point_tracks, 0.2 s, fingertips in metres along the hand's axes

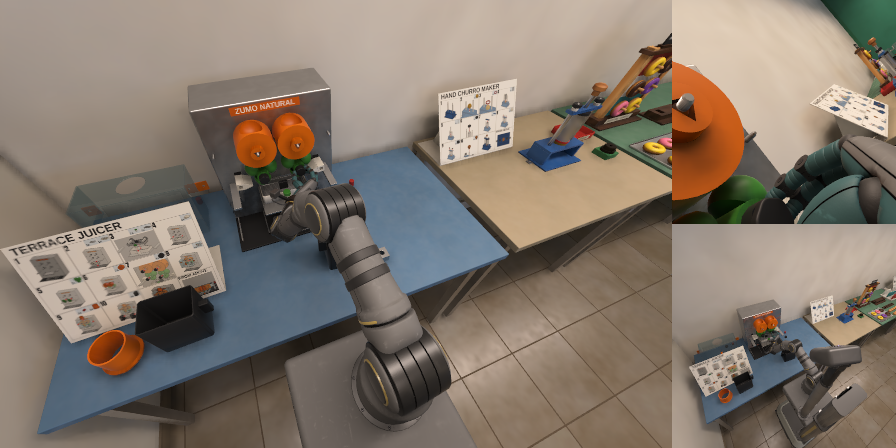R -111 -167 848, -35 -72 59, 93 -35 12, 24, tips 14 20 105, 19 56 106, 3 56 105. Base. Camera 785, 0 -64 -77
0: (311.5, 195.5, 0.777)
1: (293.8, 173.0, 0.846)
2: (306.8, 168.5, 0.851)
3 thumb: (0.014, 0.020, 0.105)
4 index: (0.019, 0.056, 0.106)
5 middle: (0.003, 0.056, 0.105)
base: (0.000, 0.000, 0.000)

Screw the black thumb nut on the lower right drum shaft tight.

0: (311.5, 195.8, 0.777)
1: (296.3, 170.2, 0.840)
2: (304.3, 172.0, 0.857)
3 thumb: (0.014, 0.041, 0.098)
4 index: (0.017, 0.041, 0.101)
5 middle: (0.004, 0.051, 0.103)
